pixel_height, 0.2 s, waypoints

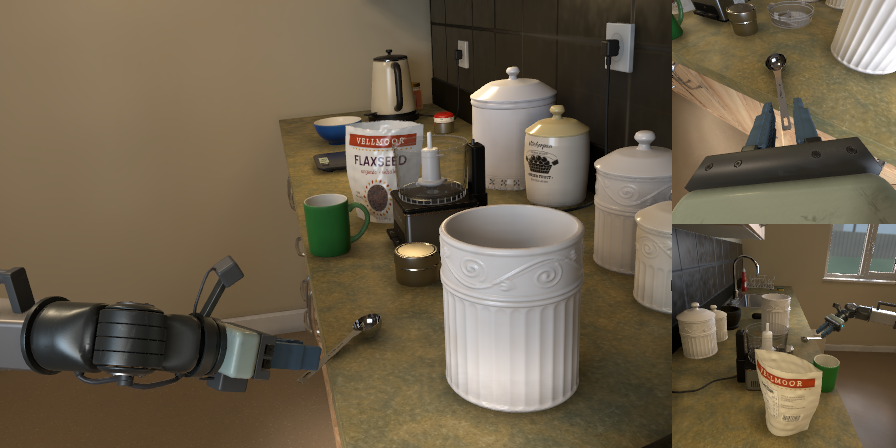R -80 409 724, 72 45 53, 64 -15 -75, 27. Camera 433, -3 32 95, 100 9 0

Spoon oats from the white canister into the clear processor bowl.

R302360014499497499500
